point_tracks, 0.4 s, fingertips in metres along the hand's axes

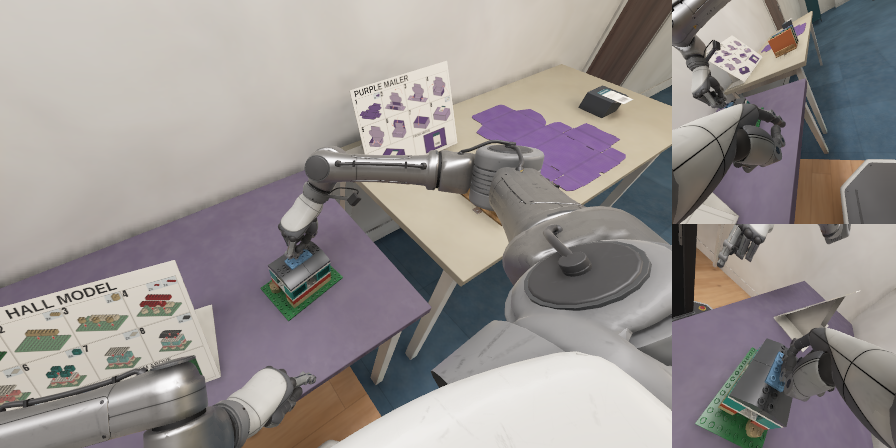R -83 65 803, 0 66 76, -75 50 -44, 0, tips 25 71 101, 24 64 114, 5 42 72, -11 41 63. L -91 336 571, 10 68 73, -46 68 -57, 0, tips 27 -85 102, 31 -119 131, 5 -43 71, -11 -40 63. Base. Camera 779, 0 -66 -75
0: (298.1, 216.8, 0.712)
1: (305.3, 246.5, 0.807)
2: (299.0, 250.8, 0.799)
3 thumb: (0.025, 0.071, 0.101)
4 index: (0.024, 0.064, 0.114)
5 middle: (0.005, 0.042, 0.072)
6 ring: (-0.011, 0.041, 0.063)
10: (267.7, 390.6, 0.484)
11: (281.4, 416.2, 0.565)
12: (287.5, 404.9, 0.577)
13 thumb: (0.027, -0.085, 0.102)
14 index: (0.031, -0.119, 0.131)
15 middle: (0.005, -0.043, 0.071)
16 ring: (-0.011, -0.040, 0.063)
base: (0.000, 0.000, 0.000)

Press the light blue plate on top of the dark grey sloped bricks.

0: (299.2, 224.4, 0.731)
1: (306.4, 252.7, 0.826)
2: (300.2, 256.9, 0.818)
3 thumb: (0.024, 0.067, 0.109)
4 index: (0.023, 0.048, 0.070)
5 middle: (0.006, 0.044, 0.069)
6 ring: (-0.010, 0.040, 0.063)
10: (267.7, 390.9, 0.483)
11: (281.4, 416.5, 0.565)
12: (287.6, 405.1, 0.576)
15 middle: (0.005, -0.043, 0.069)
